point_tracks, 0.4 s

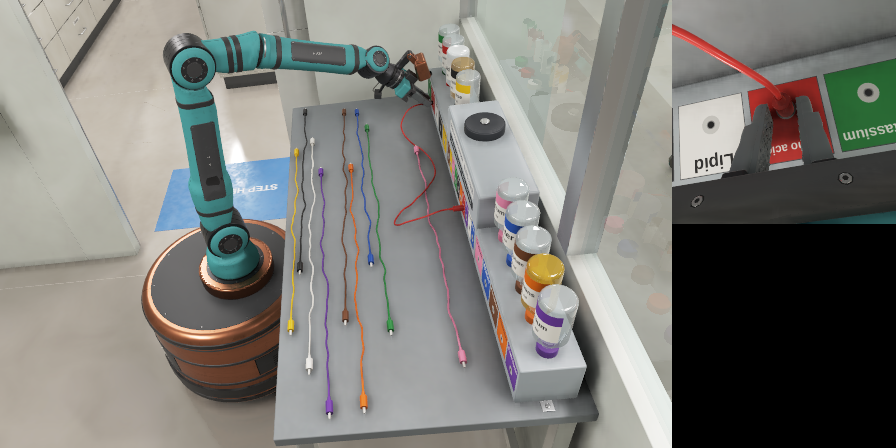R 289 -396 1811, 80 42 42, -3 -68 73, 22. Camera 1031, -11 -73 -68
0: (396.9, 79.4, 1.760)
1: (426.3, 102.7, 1.795)
2: (424.4, 95.9, 1.826)

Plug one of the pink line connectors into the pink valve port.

0: (373.0, 68.4, 1.721)
1: (403.7, 90.8, 1.763)
2: (400.6, 84.3, 1.794)
